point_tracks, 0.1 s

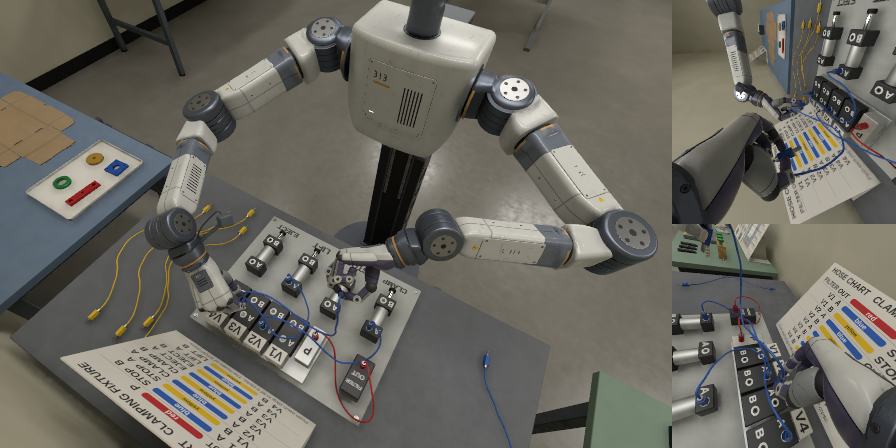R -214 171 784, 29 44 85, 34 78 -52, 1, tips 15 36 124, 16 58 125, 7 45 63, -10 43 56, -22 42 51. L 5 141 667, -45 88 12, 83 47 -29, 3, tips 17 -33 107, 19 -57 107, 6 -45 63, -10 -44 55, -22 -42 51. Base. Camera 897, 3 -57 -82
0: (208.1, 283.2, 0.682)
1: (239.3, 294.7, 0.790)
2: (241.1, 302.9, 0.779)
3: (0.015, 0.036, 0.124)
4: (0.016, 0.058, 0.125)
5: (0.007, 0.045, 0.063)
6: (-0.010, 0.043, 0.056)
7: (-0.022, 0.042, 0.051)
10: (366.9, 241.8, 0.653)
11: (342.7, 299.8, 0.664)
12: (332.8, 293.5, 0.670)
13: (0.017, -0.033, 0.107)
14: (0.019, -0.057, 0.107)
15: (0.006, -0.045, 0.063)
16: (-0.010, -0.044, 0.055)
17: (-0.022, -0.042, 0.051)
base: (0.000, 0.000, 0.000)

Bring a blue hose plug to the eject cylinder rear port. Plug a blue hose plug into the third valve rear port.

0: (207.2, 287.4, 0.703)
1: (237.5, 298.3, 0.810)
2: (239.2, 306.0, 0.800)
3: (0.019, 0.066, 0.110)
4: (0.022, 0.031, 0.111)
6: (-0.010, 0.044, 0.055)
7: (-0.021, 0.042, 0.051)
10: (363.8, 245.2, 0.662)
11: (340.5, 302.5, 0.673)
12: (331.7, 297.2, 0.678)
13: (0.018, -0.042, 0.102)
14: (0.021, -0.047, 0.101)
15: (0.006, -0.045, 0.062)
16: (-0.011, -0.044, 0.055)
